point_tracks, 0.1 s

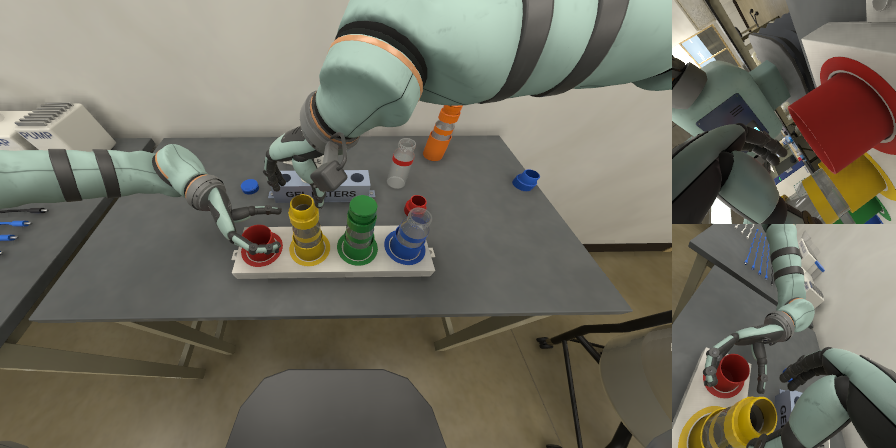R -58 -48 337, 0 59 81, -87 -41 29, 63, tips 13 2 104, 18 77 105, 4 77 105. L -111 8 404, 95 9 30, -10 -80 58, 68, tips 13 1 105, 18 -80 105, 3 -79 105. Base. Head 0 43. Camera 441, 0 -59 -81
0: (281.2, 112.7, 0.240)
1: (319.9, 201.6, 0.325)
2: (275.1, 181.5, 0.349)
3: (0.013, 0.002, 0.104)
4: (0.018, 0.077, 0.105)
5: (0.004, 0.077, 0.105)
10: (198.1, 221.1, 0.369)
11: (274.7, 208.7, 0.430)
12: (271.9, 248.6, 0.379)
13: (0.013, 0.001, 0.105)
14: (0.018, -0.080, 0.105)
15: (0.003, -0.079, 0.105)
base: (0.000, 0.000, 0.000)
head: (0.000, 0.751)

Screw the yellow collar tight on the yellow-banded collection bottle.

0: (280.9, 112.4, 0.241)
1: (319.4, 201.1, 0.326)
2: (274.9, 181.2, 0.350)
10: (198.6, 221.1, 0.369)
11: (275.0, 208.7, 0.431)
12: (272.2, 248.8, 0.379)
13: (0.013, 0.002, 0.105)
15: (0.003, -0.080, 0.105)
